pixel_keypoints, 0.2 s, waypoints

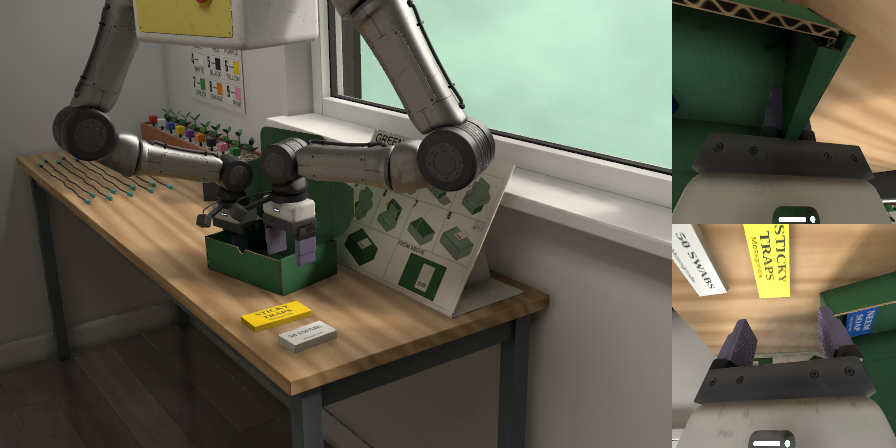R -84 51 1523, 3 95 32, -64 -23 73, 77. L -219 54 1823, 3 95 32, -73 -19 66, 9. Base. Camera 1421, -3 -95 -31

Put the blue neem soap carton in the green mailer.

R458471461477577461446555464 L401461491402537489407540492
